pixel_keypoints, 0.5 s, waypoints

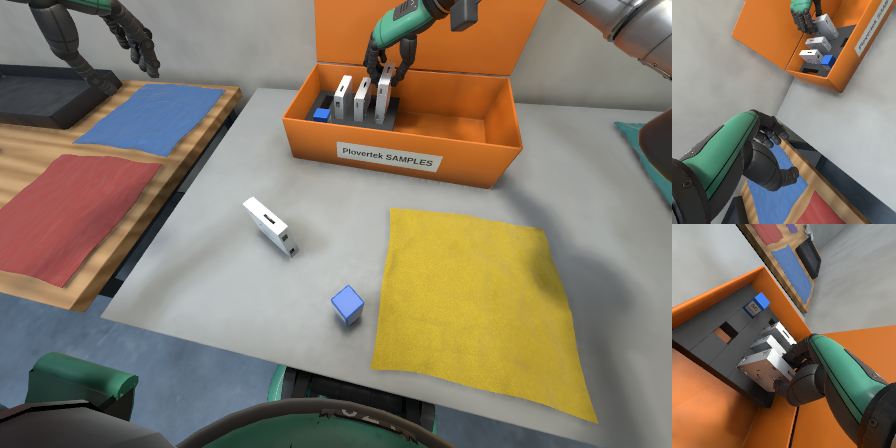R 108 -301 468, 11 28 95, -97 -17 16, 15, tips 15 34 123, 21 64 125, 3 64 125, -12 64 121, -28 62 109. L -300 -215 323, -15 38 92, -60 71 -38, 45, tips 14 -16 124, 21 -77 125, 4 -77 125, -12 -77 122, -28 -79 109. Base. Head 12 44. Camera 359, -6 -51 -86

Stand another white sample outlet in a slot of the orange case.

R558189511555288511545287506t500513495i500490497m500498499r500498499l500501500 L205116500269294497315262502t500500500i500500500m500501500r500501500l500500500
